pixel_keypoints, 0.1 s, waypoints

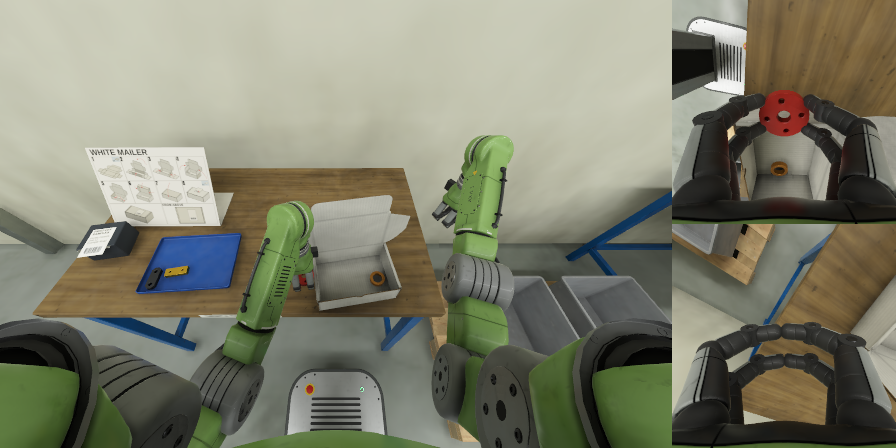R 355 -11 723, 0 61 79, -83 44 -34, 0, tips 18 -9 130, 18 4 130, -18 6 130, -18 -7 130. L -95 150 658, -1 61 79, -18 -78 60, 39, tips 19 28 146, 18 -28 146, -18 -28 146, -18 29 146. Base. Head 0 52. Camera 724, 0 -61 -79

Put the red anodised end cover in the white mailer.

R625454500610491500606495500t500502499i500497498m500497499r500503499 L493539510493560502495580517t499480493i500530489m500530489r500469489 B500500500
